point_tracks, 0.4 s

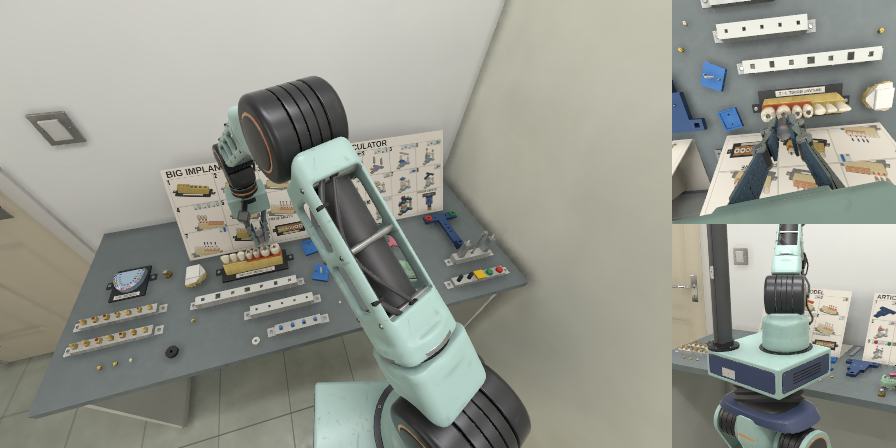R -225 38 787, 0 68 74, -91 31 -28, 17. Base. Camera 741, 0 -67 -74
0: (249.8, 206.6, 0.698)
1: (265.5, 233.7, 0.792)
2: (253.3, 237.6, 0.782)
base: (0.000, 0.000, 0.000)

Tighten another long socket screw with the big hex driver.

0: (250.5, 206.9, 0.699)
1: (262.9, 236.9, 0.785)
2: (257.4, 234.6, 0.791)
